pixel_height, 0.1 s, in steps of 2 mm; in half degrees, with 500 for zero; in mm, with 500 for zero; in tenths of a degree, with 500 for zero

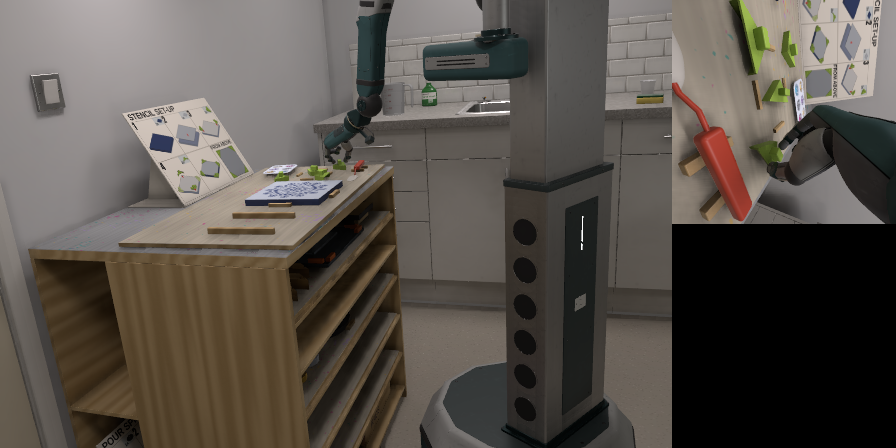R -20 336 1881, 5 80 60, -100 2 6, 12, tips 15 28 124, 15 67 125, 7 43 74. Base. Camera 1227, -3 28 96, 100 9 0

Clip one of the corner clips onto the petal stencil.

R338159446500500500497t500503500i500497500m500500500 B500500500
